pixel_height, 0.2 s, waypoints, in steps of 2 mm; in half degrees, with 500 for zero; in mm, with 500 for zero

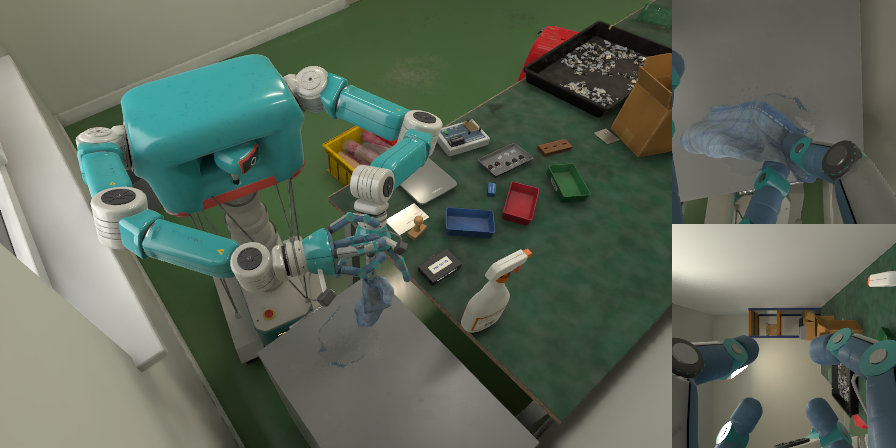R 36 605 435, 98 -1 22, -14 70 70, 44, tips 0 -29 123, 28 0 123, 0 29 123, -28 0 123. L 35 810 489, -2 90 -44, -14 -44 -89, 0, tips 0 9 125, 75 0 122, 0 -3 127, -75 0 122. Camera 1756, -4 79 62, 100 5 0

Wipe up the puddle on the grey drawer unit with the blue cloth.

R375240575500501500501i500500500m500500500r500500500 L371275473500500500500t500468474i500500500m500546455r500500500
